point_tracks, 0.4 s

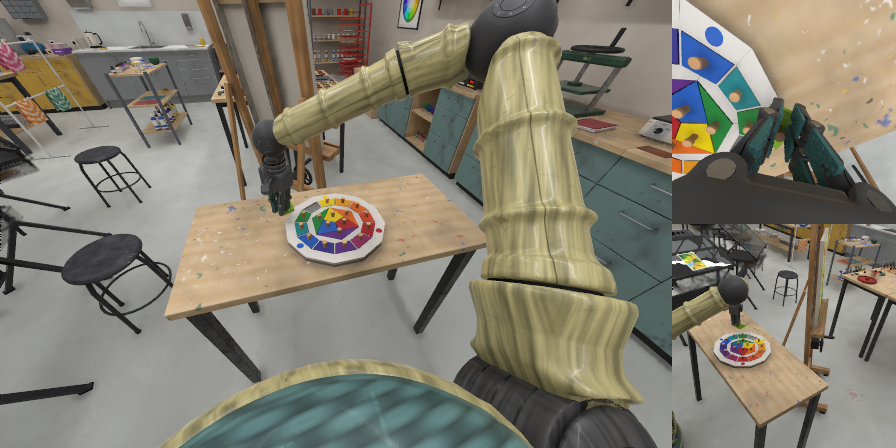R -178 -58 727, -7 67 74, -89 -38 26, 13. Base. Head -21 43. Camera 1349, 0 -73 -68
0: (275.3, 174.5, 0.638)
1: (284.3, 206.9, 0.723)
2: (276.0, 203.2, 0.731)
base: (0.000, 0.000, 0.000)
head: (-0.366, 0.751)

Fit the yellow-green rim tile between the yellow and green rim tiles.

0: (304.0, 167.5, 0.675)
1: (305.4, 196.5, 0.768)
2: (300.1, 194.4, 0.770)
head: (-0.365, 0.751)
